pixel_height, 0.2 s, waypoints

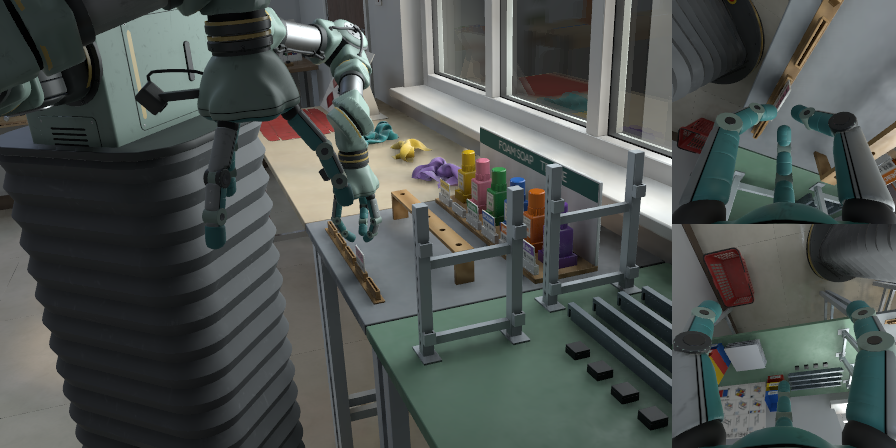R -94 220 625, 0 100 0, 43 0 90, 142, tips 0 -82 147, 71 41 147, -71 41 147. L 1 533 1267, 0 100 1, 28 -1 96, 20, tips 0 18 146, 16 -9 147, -16 -9 146. Base. Camera 620, -3 37 93, 100 9 0

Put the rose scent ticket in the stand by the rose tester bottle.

R262202400 L358234084500500500499t500499500i501500500m500501500 B500500500
